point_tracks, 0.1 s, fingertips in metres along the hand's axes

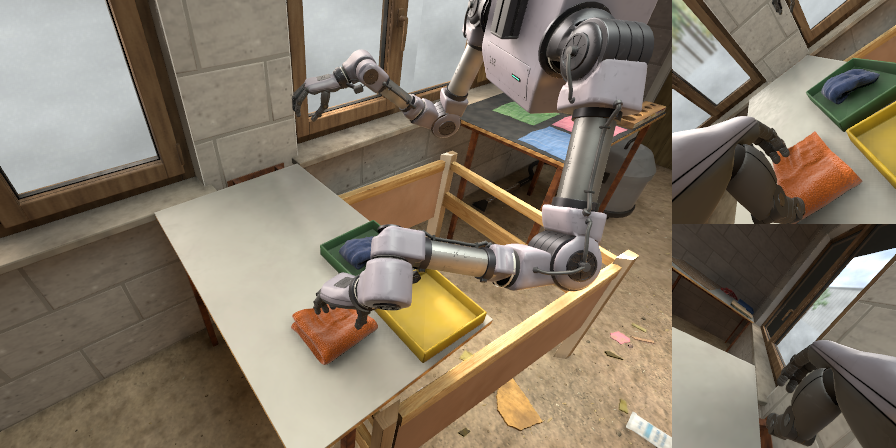R -92 -340 1181, -41 74 54, -89 -19 -42, 36, tips 15 21 124, 23 72 125, 5 72 125, -13 73 121, -33 73 110. L 23 185 795, -2 76 65, 64 51 -58, 54, tips 15 -12 124, 24 -81 125, 5 -81 125, -14 -81 122, -35 -82 110. Base. Camera 759, 0 -78 -63
0: (320.6, 77.2, 1.116)
1: (313.6, 116.4, 1.192)
2: (297.0, 110.7, 1.169)
3 thumb: (0.015, 0.021, 0.124)
4 index: (0.023, 0.072, 0.125)
5 middle: (0.005, 0.072, 0.125)
6 ring: (-0.013, 0.073, 0.121)
7 little: (-0.033, 0.073, 0.110)
10: (348.7, 273.1, 0.717)
11: (358.1, 323.4, 0.774)
12: (334.9, 300.5, 0.816)
13 thumb: (0.015, -0.012, 0.124)
14 index: (0.024, -0.081, 0.125)
15 middle: (0.005, -0.081, 0.125)
16 ring: (-0.014, -0.081, 0.122)
17 little: (-0.035, -0.082, 0.110)
base: (0.000, 0.000, 0.000)

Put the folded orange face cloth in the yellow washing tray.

0: (320.2, 76.7, 1.117)
1: (313.1, 115.9, 1.193)
2: (296.6, 110.2, 1.170)
4 index: (0.023, 0.072, 0.126)
5 middle: (0.005, 0.073, 0.125)
7 little: (-0.033, 0.072, 0.110)
10: (347.6, 272.2, 0.719)
11: (357.0, 322.6, 0.775)
12: (333.9, 299.6, 0.818)
15 middle: (0.005, -0.082, 0.125)
base: (0.016, -0.030, 0.070)
